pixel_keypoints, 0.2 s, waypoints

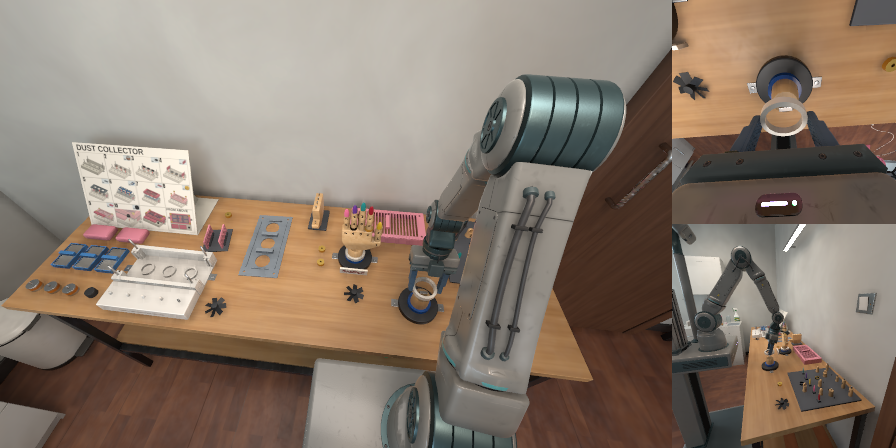R 242 170 744, -3 84 54, 99 9 -8, 65. Base. Camera 784, 0 -66 -75

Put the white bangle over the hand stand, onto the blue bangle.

R599543508575592507602596508 B500500499
